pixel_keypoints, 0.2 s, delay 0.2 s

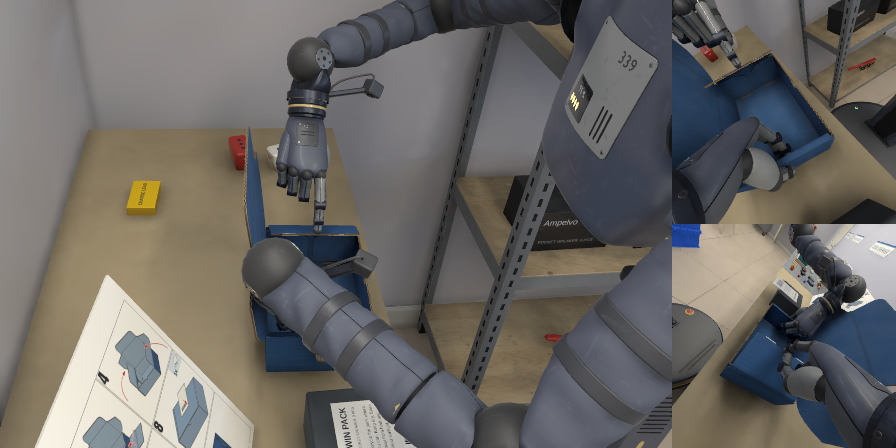R -44 -33 994, -12 78 62, 4 63 -78, 0, tips 33 78 95, 28 108 121, 5 40 64, -10 37 59, -22 37 54. L -23 174 873, 20 88 44, 6 43 -90, 4, tips 15 -32 125, 23 -51 124, 8 -52 123, -10 -43 54, -22 -42 50. Base. Camera 723, 8 -78 -63

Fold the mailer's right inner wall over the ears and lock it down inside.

R479374501471448522471491479t487424531i497499503m500540559r500502505l500500501 L464588508485699508485686504t503465485i497512494m496512494r499501502l500500500 B500500500
